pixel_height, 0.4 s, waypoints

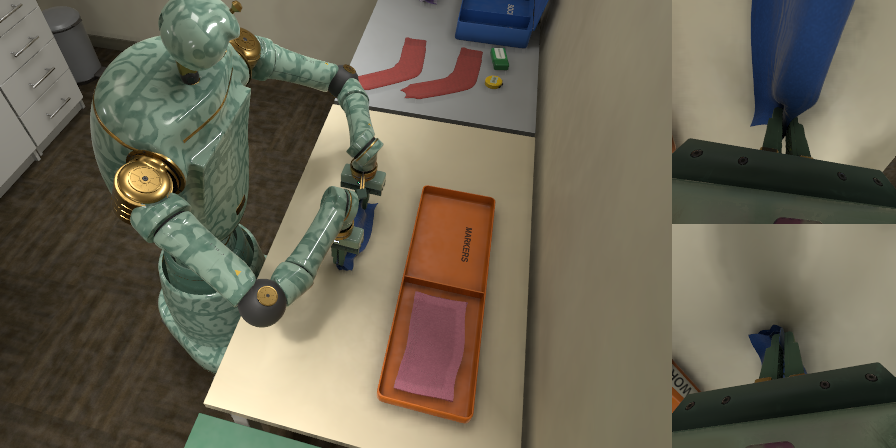R -4 1070 737, -1 100 -1, -95 -1 32, 4. L 59 1070 922, -1 100 0, -95 0 31, 6. Base. Camera 1091, -1 78 62, 100 1 0

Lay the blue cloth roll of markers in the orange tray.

R338255033500500500502 L361199034500499501495 B500500500
